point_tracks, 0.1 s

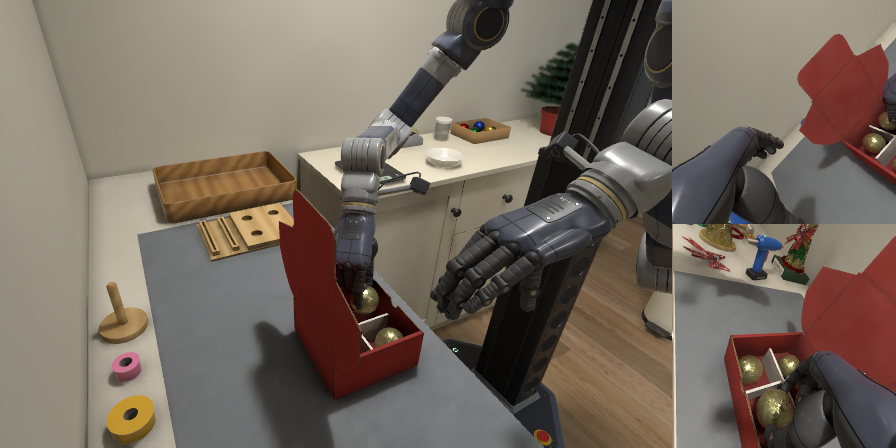R 48 120 714, 11 87 48, -32 49 -81, 27, tips 15 16 124, 15 74 125, 6 44 66, -10 42 59, -22 40 54. L 168 83 457, -25 89 39, 94 12 33, 96, tips 15 12 123, 21 -106 124, 4 -106 125, -13 -107 122, -28 -104 102. Base. Camera 545, 3 -86 -51
0: (357.0, 232.5, 0.657)
1: (366.2, 283.6, 0.734)
2: (359.0, 300.5, 0.695)
3: (0.015, 0.016, 0.124)
4: (0.015, 0.074, 0.125)
5: (0.006, 0.044, 0.066)
6: (-0.010, 0.042, 0.059)
7: (-0.022, 0.040, 0.054)
10: (533.6, 199.8, 0.411)
11: (526.8, 300.7, 0.476)
12: (441.8, 293.9, 0.438)
13: (0.015, 0.012, 0.123)
14: (0.021, -0.106, 0.124)
15: (0.004, -0.106, 0.125)
16: (-0.013, -0.107, 0.122)
17: (-0.028, -0.104, 0.102)
base: (0.000, 0.000, 0.000)

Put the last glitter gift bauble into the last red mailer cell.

0: (356.1, 242.2, 0.667)
1: (364.2, 294.1, 0.738)
2: (359.3, 305.9, 0.711)
3: (0.014, 0.022, 0.124)
4: (0.015, 0.068, 0.125)
5: (0.006, 0.044, 0.067)
7: (-0.021, 0.040, 0.054)
10: (533.6, 199.6, 0.411)
11: (526.9, 300.6, 0.476)
12: (441.8, 293.8, 0.438)
